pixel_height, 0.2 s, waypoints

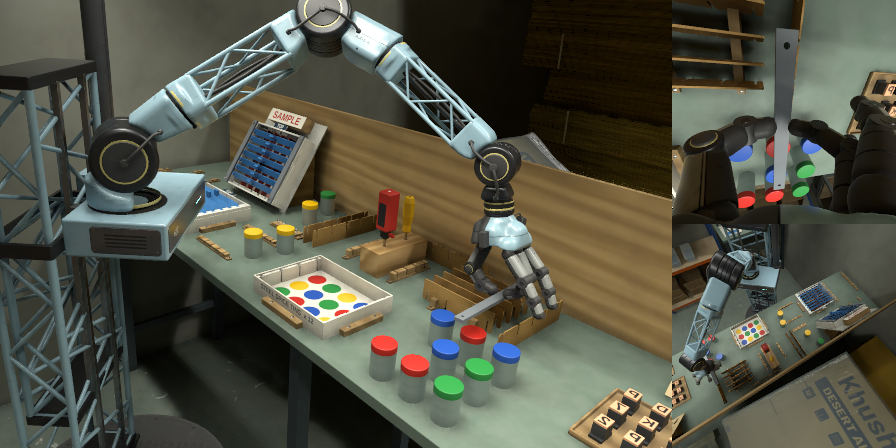R 380 548 1035, 15 98 -15, 66 -21 -72, 13, tips 0 -21 158, 30 95 176, 0 15 160, -30 100 175. Base. Camera 672, 2 37 93, 100 -6 0

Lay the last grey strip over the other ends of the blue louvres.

R463287124500500502487t500512494i500500500m500480488r500500500 B500500500
